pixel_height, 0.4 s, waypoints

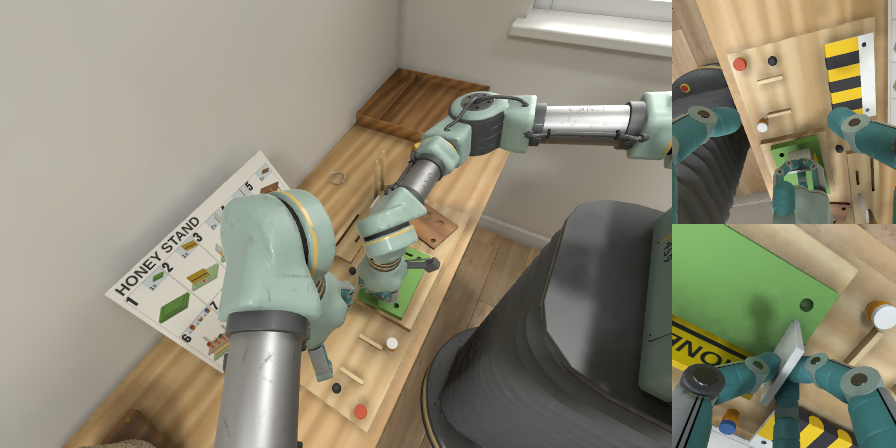R 35 622 281, -2 100 6, -52 4 -85, 2, tips 0 -11 147, 6 5 144, -5 5 145. L -69 438 135, 0 100 0, -96 0 27, 70, tips 0 43 147, 37 -21 147, -37 -21 147. Base. Camera 728, -8 80 59, 100 10 0

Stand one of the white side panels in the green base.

R378289094496500494502t500517490i485490489m517488487 L317331290500500500499t500500500i500500500m500500500 B500500500
